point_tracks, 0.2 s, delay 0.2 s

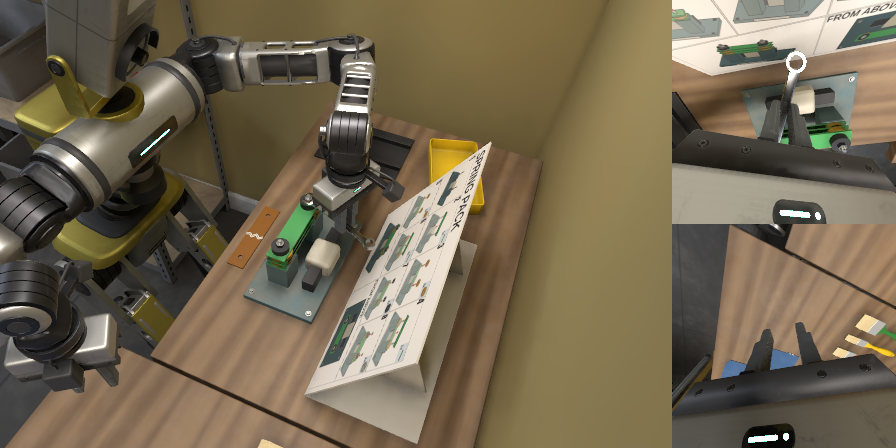R -319 205 669, -2 63 78, 98 -15 15, 32. L 16 -3 905, -2 63 78, -72 53 -45, 12. Base. Camera 823, 2 -63 -78
0: (57.3, 337.2, 0.576)
1: (73.1, 382.3, 0.665)
2: (114.6, 374.4, 0.673)
10: (346.2, 174.3, 0.811)
11: (337.4, 226.3, 0.897)
12: (350.3, 216.6, 0.912)
base: (0.000, 0.000, 0.000)

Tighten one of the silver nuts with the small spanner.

0: (57.0, 337.4, 0.576)
1: (72.8, 382.4, 0.665)
2: (114.3, 374.5, 0.673)
10: (329.0, 182.9, 0.799)
11: (322.6, 231.8, 0.889)
12: (333.1, 228.4, 0.894)
